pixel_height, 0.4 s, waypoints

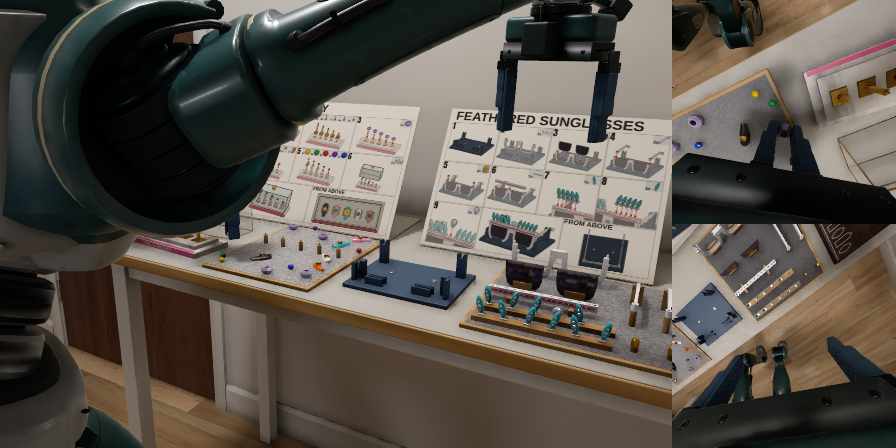R 248 80 680, 0 100 0, 61 0 -79, 110. L -195 324 1048, 0 100 1, -38 0 93, 19. Base. Camera 376, 0 28 96, 100 -1 0

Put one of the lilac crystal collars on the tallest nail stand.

R547125297 L175190111500543500491 B500500500
